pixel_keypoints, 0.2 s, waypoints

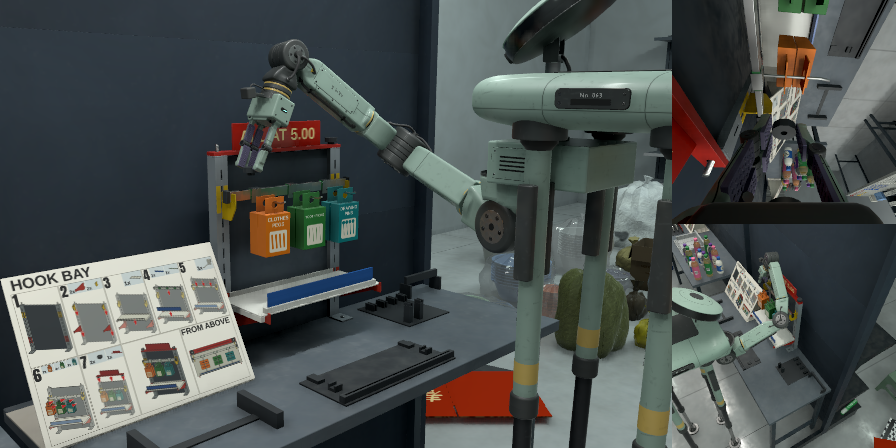R -176 -131 1420, -30 94 -14, 74 13 -66, 30. Base. Camera 575, 0 -98 -19

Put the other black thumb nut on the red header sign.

R434329501410405498423408503 B504520500
